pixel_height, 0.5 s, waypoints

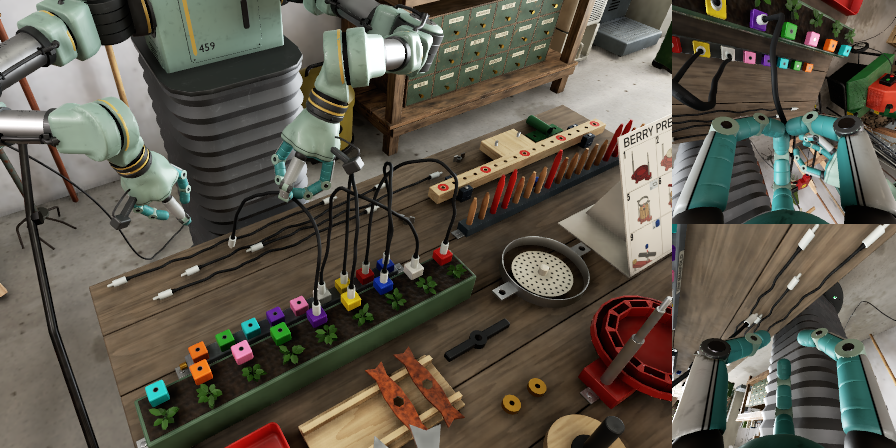R -296 616 668, 16 94 29, -66 -12 74, 37, tips 0 -26 146, 23 13 146, -23 13 146. L -79 527 604, -40 88 -24, -23 -35 -91, 1, tips 0 11 132, 6 -4 132, -5 -6 131. Base. Camera 802, 0 70 72, 100 0 0

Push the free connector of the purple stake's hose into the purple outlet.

R176209186500500500499t500500500i500499500m499500500 L287196275500500500499t500493496i493505494m505506494 B500500500
